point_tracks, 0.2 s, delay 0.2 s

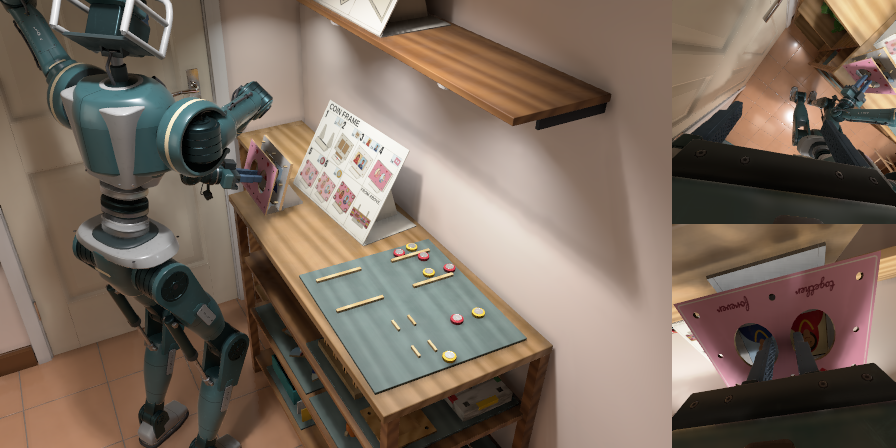R -247 -147 1991, 86 2 52, -44 -50 75, 27. L -602 -593 1907, 1 83 55, 81 32 -49, 110. Base. Camera 1879, -1 -83 -55
0: (217.8, 173.0, 1.929)
1: (257.4, 178.7, 1.974)
2: (252.1, 171.9, 2.009)
10: (122.8, -20.3, 1.840)
11: (145.4, 25.7, 1.875)
12: (116.5, 18.5, 1.939)
base: (0.000, 0.000, 0.000)

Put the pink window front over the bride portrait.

0: (219.0, 173.9, 1.931)
1: (257.2, 177.3, 1.985)
2: (254.9, 174.5, 2.000)
10: (122.8, -20.2, 1.840)
11: (145.5, 25.7, 1.875)
12: (116.6, 18.6, 1.939)
